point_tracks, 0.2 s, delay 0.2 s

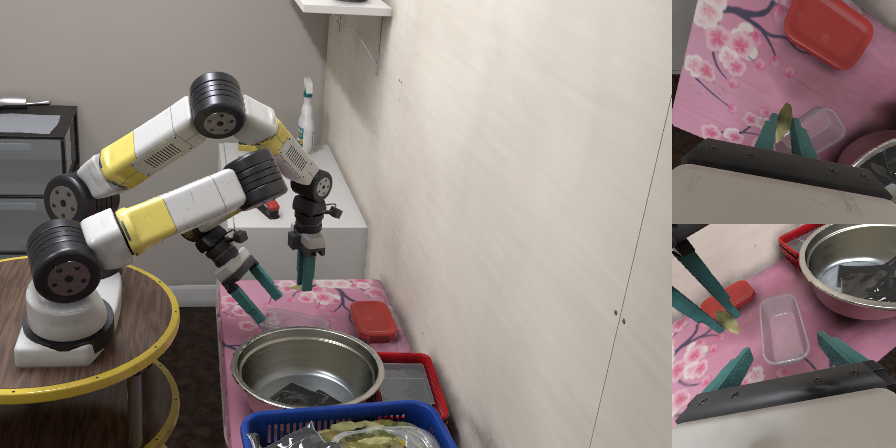R -162 194 2002, 63 77 13, -26 36 -89, 110. L -77 144 2051, -8 92 39, 41 39 -83, 23. Camera 1063, 7 -92 -39
0: (234.3, 266.3, 1.987)
1: (275.7, 292.7, 2.060)
2: (257.3, 317.4, 1.944)
10: (306.6, 237.1, 2.005)
11: (306.9, 286.0, 2.034)
12: (300.2, 278.1, 2.069)

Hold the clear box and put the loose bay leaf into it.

0: (242.4, 275.5, 1.992)
1: (283.6, 301.7, 2.065)
2: (265.3, 326.8, 1.949)
10: (306.6, 237.1, 2.004)
11: (306.7, 285.8, 2.034)
12: (300.3, 278.2, 2.068)
